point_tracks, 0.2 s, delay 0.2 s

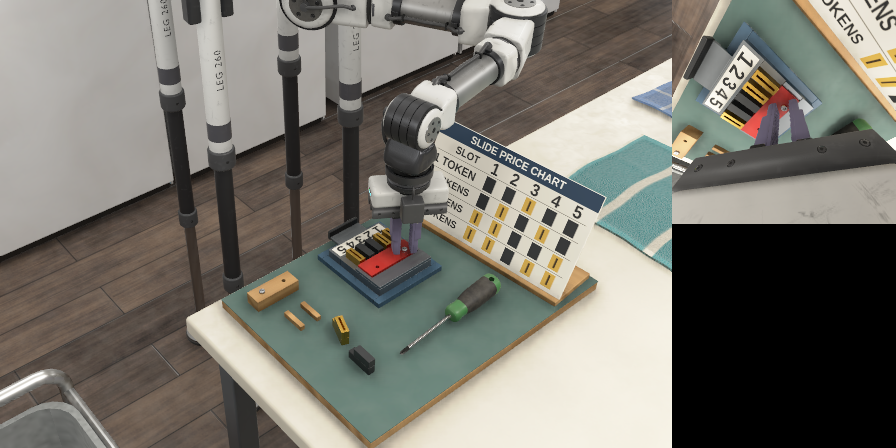R 106 31 1316, 0 77 64, 99 -8 9, 16. Camera 915, 0 -78 -63
0: (407.6, 180.8, 1.239)
1: (392.2, 244.2, 1.314)
2: (414.9, 242.3, 1.317)

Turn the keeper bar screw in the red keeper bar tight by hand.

0: (407.4, 180.7, 1.239)
1: (399.0, 249.9, 1.304)
2: (408.2, 236.4, 1.328)
